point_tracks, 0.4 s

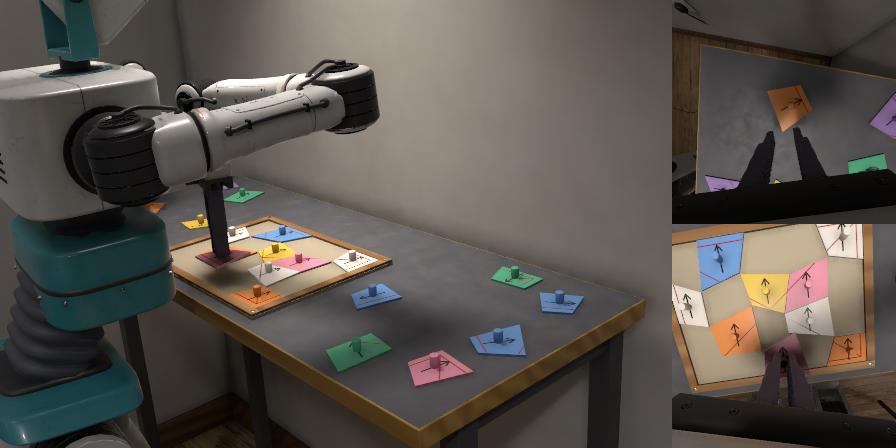R -199 40 1335, 8 94 32, 36 27 -89, 11. L -414 -76 1738, 9 94 31, 55 -31 78, 32. Base. Camera 515, -8 -94 -33
0: (210.1, 179.4, 1.296)
1: (217.5, 243.5, 1.349)
2: (221.7, 248.9, 1.321)
10: (141.7, 137.0, 1.700)
11: (159.2, 186.1, 1.758)
12: (142.4, 192.5, 1.718)
base: (0.000, 0.000, 0.000)

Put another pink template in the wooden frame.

0: (205.8, 193.5, 1.304)
1: (213.7, 257.5, 1.353)
2: (216.7, 261.0, 1.335)
10: (135.9, 139.8, 1.742)
11: (153.6, 187.6, 1.800)
12: (135.9, 193.8, 1.762)
